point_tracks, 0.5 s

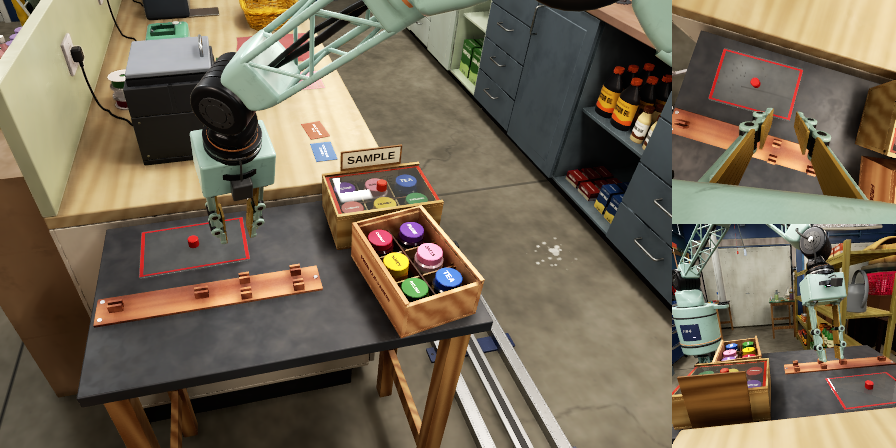R -192 6 992, -13 55 82, 93 -22 30, 44. Base. Camera 740, 0 -76 -64
0: (234.0, 188.5, 0.893)
1: (219.2, 230.0, 0.982)
2: (252.0, 222.7, 1.001)
base: (0.000, 0.000, 0.000)

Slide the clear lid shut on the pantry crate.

0: (192.2, 190.4, 0.932)
1: (177.1, 228.4, 1.019)
2: (207.6, 217.4, 1.046)
